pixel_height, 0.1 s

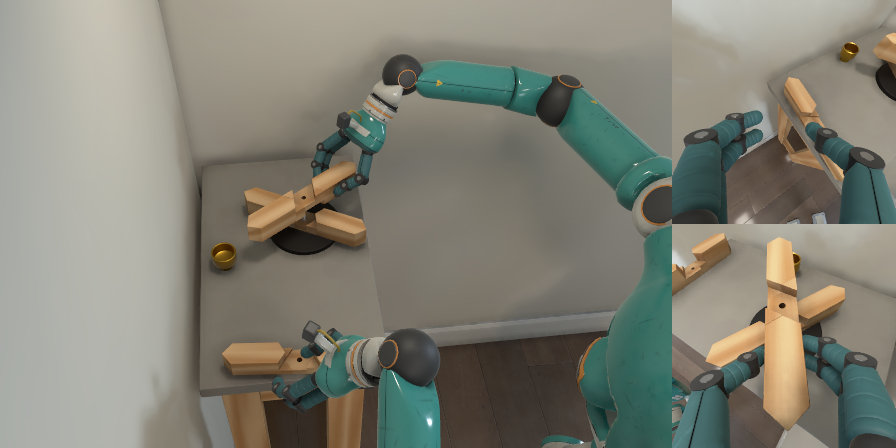R -6 963 910, -54 72 -44, -64 -1 77, 32, tips 0 -24 144, 12 25 146, -12 25 146. L -52 913 493, -60 73 33, 47 -1 88, 47, tips 0 33 146, 12 -31 147, -12 -31 147. Base. Camera 1047, 0 77 64, 100 0 0

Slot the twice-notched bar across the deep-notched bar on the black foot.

R330181083500500500485t500528488i500478492m500478493 L297369134500500500501t500500500i500499500m500499500 B500500500
